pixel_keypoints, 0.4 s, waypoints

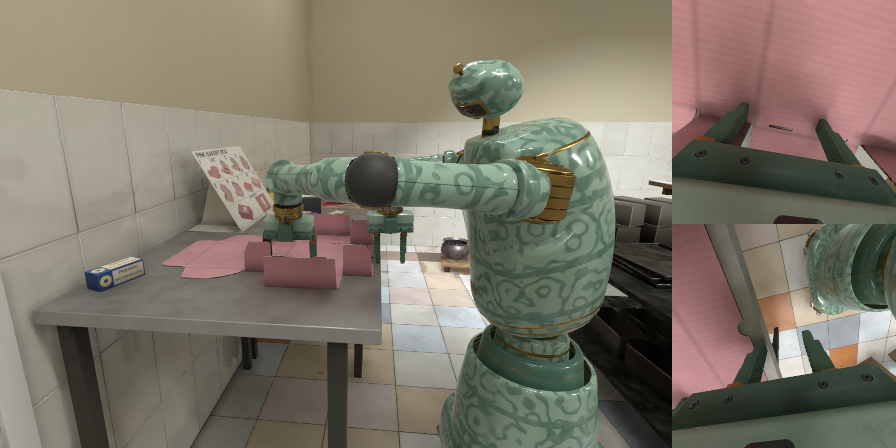R 138 87 943, 4 97 25, 99 -1 -11, 50. L -108 98 897, 1 94 33, 99 3 -10, 94. Base. Camera 1131, 0 -97 -25

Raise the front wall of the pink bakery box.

R553485502539553502567553502 L452499504480569503431566504 B500500500
